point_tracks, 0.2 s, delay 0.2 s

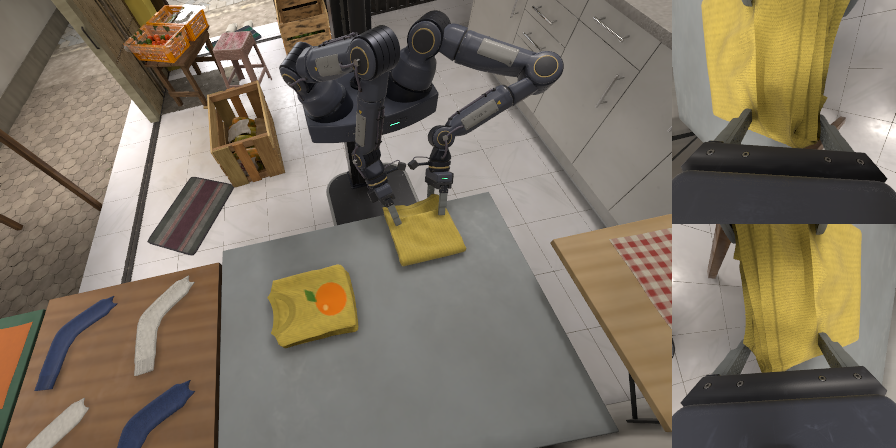R 190 -25 1049, 43 84 33, 7 33 -94, 97. L 329 -56 1046, 3 94 34, -7 -33 94, 91. Base. Camera 911, -14 -51 -85
0: (378.3, 183.5, 1.010)
1: (388.2, 210.2, 1.105)
2: (396.9, 221.1, 0.994)
10: (437.5, 169.6, 1.006)
11: (428.9, 201.4, 1.099)
12: (441.2, 210.9, 0.994)
base: (0.000, 0.000, 0.000)

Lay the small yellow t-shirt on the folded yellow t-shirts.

0: (378.1, 180.3, 1.009)
1: (388.6, 208.0, 1.095)
2: (396.0, 217.1, 1.002)
10: (436.5, 166.6, 1.006)
11: (428.5, 199.1, 1.092)
12: (439.3, 207.2, 1.000)
